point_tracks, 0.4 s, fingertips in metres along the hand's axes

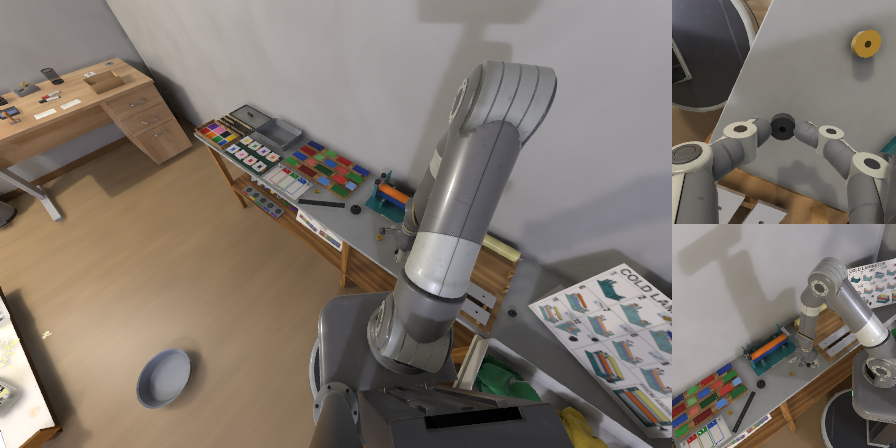R 257 112 921, 0 54 84, 22 -82 53, 20, tips 0 -24 175, 30 108 170, 0 19 177, -30 104 172. Base. Camera 897, 0 -54 -84
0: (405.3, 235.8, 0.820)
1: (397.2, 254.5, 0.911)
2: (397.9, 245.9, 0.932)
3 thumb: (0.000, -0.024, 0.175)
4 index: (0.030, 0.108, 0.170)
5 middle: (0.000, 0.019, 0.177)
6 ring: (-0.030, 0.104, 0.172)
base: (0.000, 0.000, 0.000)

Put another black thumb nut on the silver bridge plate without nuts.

0: (421.2, 216.0, 0.821)
1: (413.4, 235.0, 0.915)
2: (410.1, 230.0, 0.928)
3 thumb: (0.000, -0.014, 0.172)
4 index: (0.030, 0.101, 0.173)
5 middle: (0.000, 0.004, 0.172)
6 ring: (-0.030, 0.096, 0.175)
